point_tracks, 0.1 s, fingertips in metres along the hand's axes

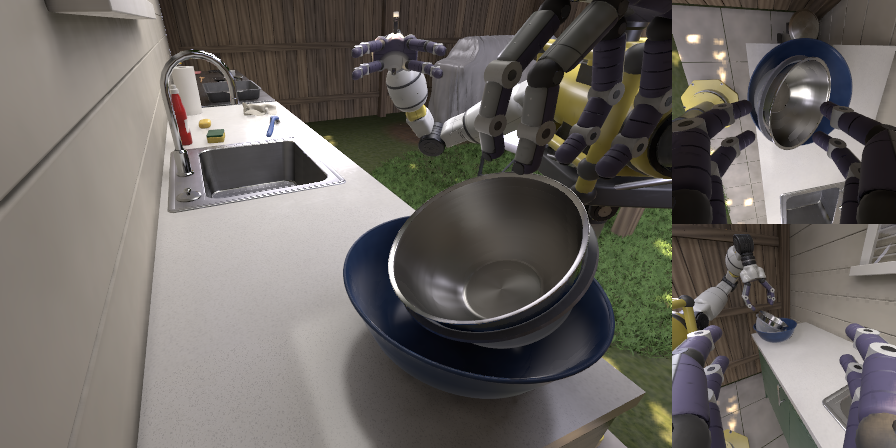R 174 -457 986, -10 56 -82, -99 -2 10, 202, tips 29 -117 235, 29 116 235, -29 116 235, -29 -116 235. L 270 -91 430, -15 89 42, -93 2 -37, 113, tips 29 72 235, 29 -66 235, -29 -65 235, -29 66 235. Camera 427, -1 -86 -51
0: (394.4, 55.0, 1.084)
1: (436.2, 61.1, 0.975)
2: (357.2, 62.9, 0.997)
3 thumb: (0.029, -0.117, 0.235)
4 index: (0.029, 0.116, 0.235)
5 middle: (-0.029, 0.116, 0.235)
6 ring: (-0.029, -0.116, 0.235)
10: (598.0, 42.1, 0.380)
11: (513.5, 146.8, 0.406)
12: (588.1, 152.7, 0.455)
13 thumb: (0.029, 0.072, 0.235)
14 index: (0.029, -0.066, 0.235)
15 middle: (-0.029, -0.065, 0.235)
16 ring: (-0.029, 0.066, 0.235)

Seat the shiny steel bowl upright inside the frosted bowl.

0: (394.5, 54.8, 1.084)
1: (436.3, 61.0, 0.974)
2: (357.3, 62.7, 0.996)
10: (587.0, 41.4, 0.375)
11: (515.3, 153.5, 0.415)
12: (586.0, 147.5, 0.448)
13 thumb: (0.029, 0.063, 0.235)
14 index: (0.029, -0.054, 0.235)
15 middle: (-0.029, -0.054, 0.235)
16 ring: (-0.029, 0.054, 0.235)
